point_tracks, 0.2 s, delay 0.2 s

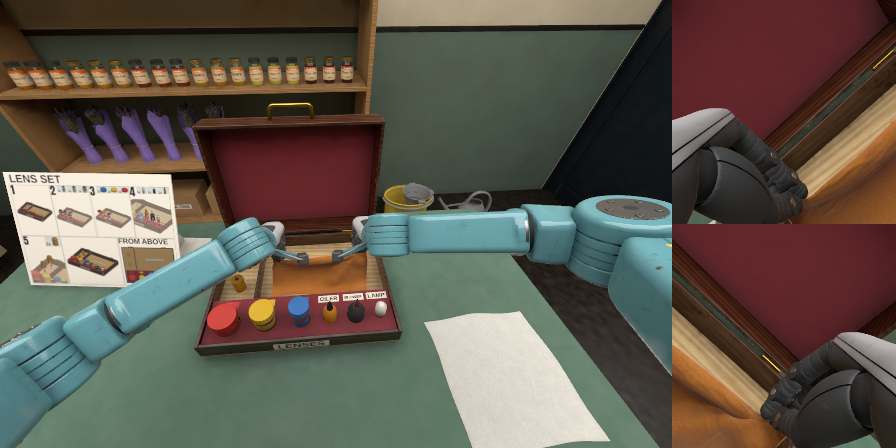R 60 65 639, -1 64 76, -9 -76 64, 0, tips 15 51 120, 24 50 123, 4 55 125. L -137 77 627, -1 64 77, 8 76 -64, 0, tips 12 -42 123, 22 -48 125, 4 -53 123. Base. Head -5 42. Camera 595, 0 -74 -67
0: (363.8, 217.3, 0.547)
1: (359.8, 252.6, 0.632)
2: (358.6, 245.9, 0.645)
3: (0.015, 0.051, 0.120)
4: (0.024, 0.050, 0.123)
5: (0.004, 0.055, 0.125)
10: (269.7, 223.2, 0.535)
11: (278.5, 258.2, 0.621)
12: (279.0, 251.3, 0.633)
13: (0.012, -0.042, 0.123)
14: (0.022, -0.048, 0.125)
15: (0.004, -0.053, 0.123)
base: (0.000, 0.000, 0.000)
head: (-0.086, 0.734)

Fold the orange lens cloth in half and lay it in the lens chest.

0: (363.5, 216.9, 0.551)
1: (359.6, 252.0, 0.636)
2: (358.4, 245.4, 0.649)
3: (0.018, 0.066, 0.112)
4: (0.020, 0.037, 0.117)
5: (0.005, 0.046, 0.120)
10: (269.6, 222.8, 0.539)
11: (278.3, 257.8, 0.624)
12: (278.8, 251.0, 0.637)
13: (0.018, -0.067, 0.111)
14: (0.019, -0.028, 0.114)
15: (0.005, -0.047, 0.121)
head: (-0.084, 0.733)
